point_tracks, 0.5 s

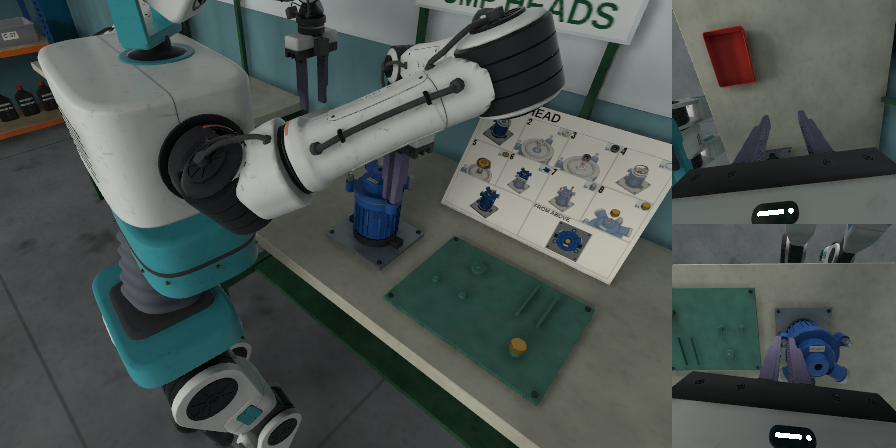R 115 -61 823, -1 78 63, -60 -51 62, 12. L -59 -321 1046, -1 78 63, 71 -44 55, 52. Base. Camera 625, 1 -78 -63
0: (397.5, 140.1, 0.747)
1: (396.7, 196.9, 0.813)
2: (386.0, 189.6, 0.833)
10: (311.0, 51.6, 0.971)
11: (322.4, 96.1, 1.066)
12: (302.1, 103.6, 1.026)
base: (0.000, 0.000, 0.000)

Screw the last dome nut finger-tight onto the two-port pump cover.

0: (397.7, 141.0, 0.749)
1: (389.6, 196.4, 0.818)
2: (393.6, 191.6, 0.831)
10: (311.1, 51.6, 0.971)
11: (322.6, 96.1, 1.066)
12: (302.3, 103.6, 1.026)
